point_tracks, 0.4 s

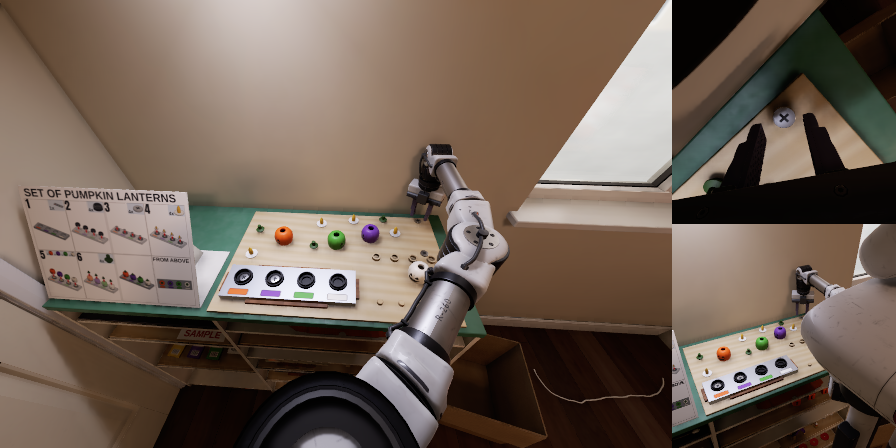R 297 -33 807, 2 73 68, 83 37 -42, 38. Base. Camera 1449, 0 -73 -68
0: (427.3, 185.1, 0.725)
1: (410.6, 210.7, 0.819)
2: (426.6, 216.5, 0.795)
base: (0.000, 0.000, 0.000)

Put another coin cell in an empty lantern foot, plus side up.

0: (425.9, 190.2, 0.738)
1: (409.6, 214.9, 0.832)
2: (425.2, 220.7, 0.808)
